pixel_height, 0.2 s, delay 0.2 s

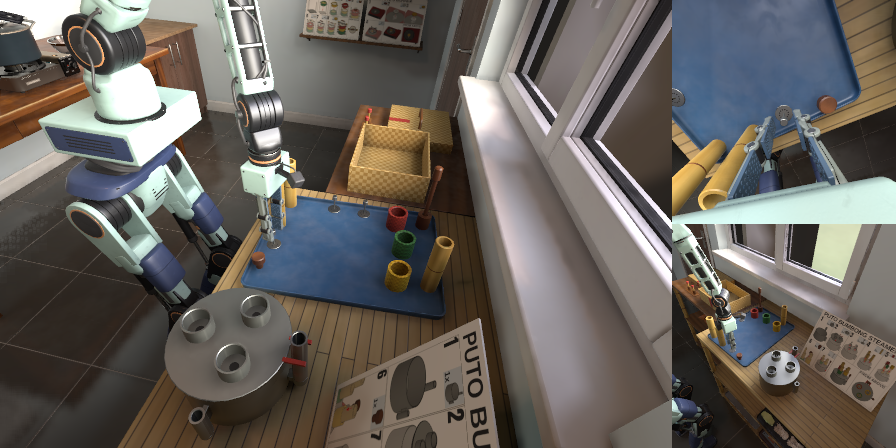R -120 522 579, 1 100 0, -36 0 -93, 33. Base. Camera 586, 4 66 75, 100 -6 0

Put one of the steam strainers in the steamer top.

R272228057500500500500 B500500500
